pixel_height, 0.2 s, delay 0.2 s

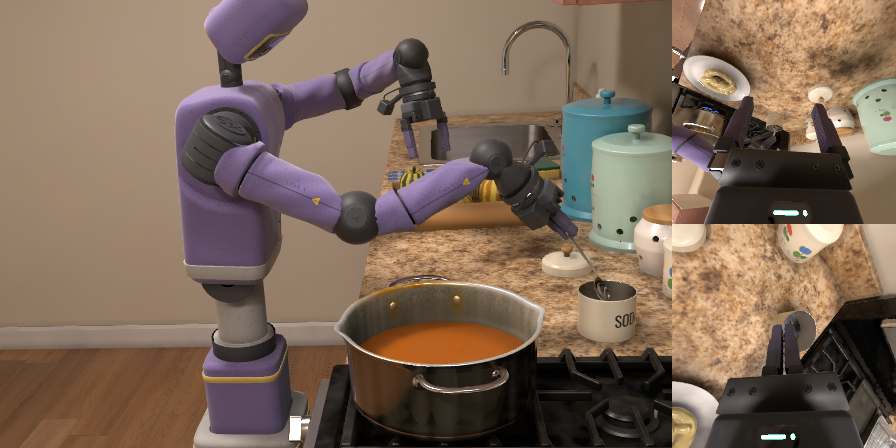R 337 440 1253, 69 72 11, 63 -51 -59, 2. L 152 363 1546, 14 97 -22, 84 0 55, 68. Camera 591, -2 31 95, 100 7 0

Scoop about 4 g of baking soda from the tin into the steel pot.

R572250117508499508498 L428148228
